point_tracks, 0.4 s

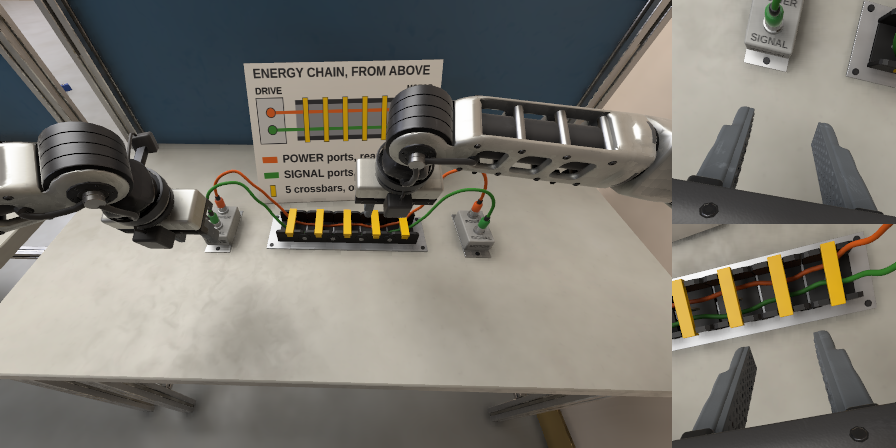R 83 -24 472, 0 34 94, 100 2 -1, 44. L -228 18 454, 1 34 94, 100 2 -2, 44. Base. Head 0 50. Camera 492, 0 -64 -77
0: (398.8, 172.7, 0.359)
1: (364.8, 208.4, 0.472)
2: (402.5, 209.1, 0.472)
10: (148.1, 203.7, 0.341)
11: (214.7, 234.1, 0.453)
12: (175.9, 233.5, 0.454)
base: (0.000, 0.000, 0.000)
head: (0.001, 0.872)

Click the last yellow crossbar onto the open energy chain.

0: (402.9, 168.8, 0.336)
1: (366.4, 207.9, 0.449)
2: (406.0, 208.6, 0.449)
10: (148.2, 203.7, 0.341)
11: (214.7, 234.1, 0.453)
12: (175.9, 233.4, 0.454)
